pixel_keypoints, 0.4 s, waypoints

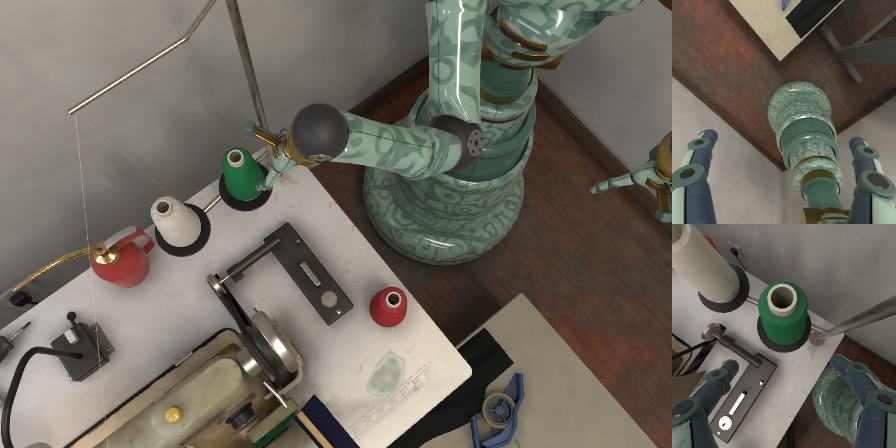R -97 -87 835, -45 12 88, 28 -92 27, 61, tips 0 -36 97, 0 36 97. L 421 -43 833, 0 28 96, -99 -12 3, 83, tips 0 50 96, 0 -49 97. Camera 1004, 0 -28 -96

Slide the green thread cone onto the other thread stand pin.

R473379488429449489447370490t500500500i500500500 L836406500755447500827460500
